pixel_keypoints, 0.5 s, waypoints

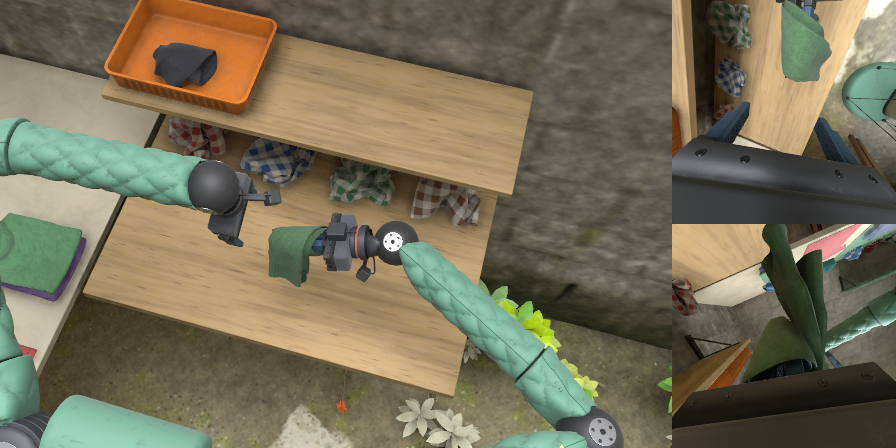R -83 35 1571, -97 -1 24, -16 78 -60, 5. L -176 -13 1474, 13 22 97, -23 95 -19, 91. Base. Camera 1705, 1 -46 -89

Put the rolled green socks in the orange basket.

R515526500459519499457530501 L411509532430566532433475527 B500500500
